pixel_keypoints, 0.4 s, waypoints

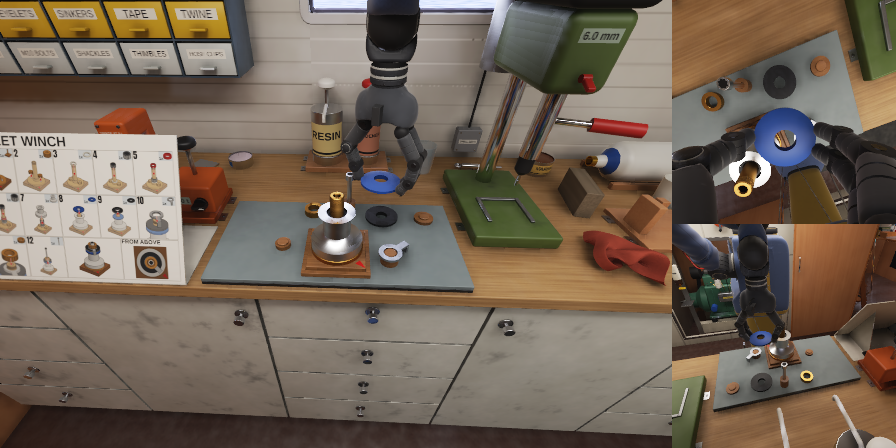R 90 -96 610, 2 77 63, 89 28 -37, 73, tips 0 -48 176, 15 47 178, -15 48 178. Camera 499, 0 -77 -63

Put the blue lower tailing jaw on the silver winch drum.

R507336416489425424526439428t500515498i500487499m500488499
